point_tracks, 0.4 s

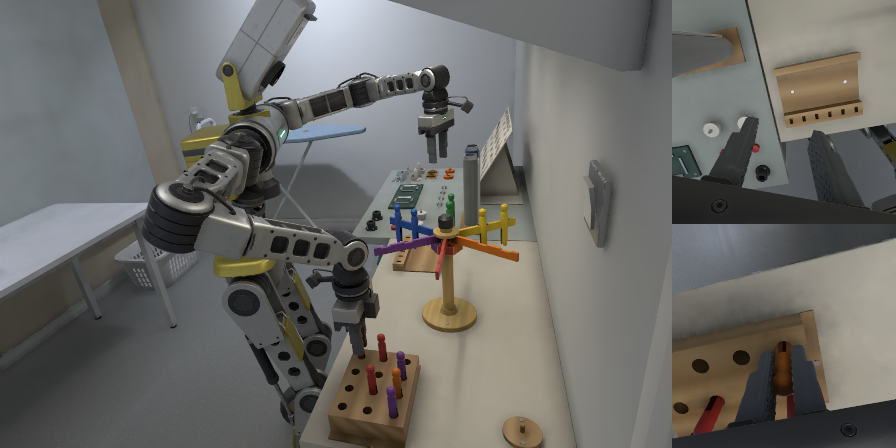R 46 236 838, 13 91 40, 31 -42 85, 14. L 285 -190 1195, 14 91 40, -67 38 -63, 45. Base. Camera 628, -13 -91 -40
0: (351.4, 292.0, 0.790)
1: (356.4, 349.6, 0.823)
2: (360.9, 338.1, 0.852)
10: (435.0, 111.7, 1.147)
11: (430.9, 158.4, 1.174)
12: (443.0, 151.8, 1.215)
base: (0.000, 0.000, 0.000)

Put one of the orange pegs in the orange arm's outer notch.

0: (348.6, 272.6, 0.773)
1: (354.9, 329.8, 0.812)
2: (357.7, 323.3, 0.829)
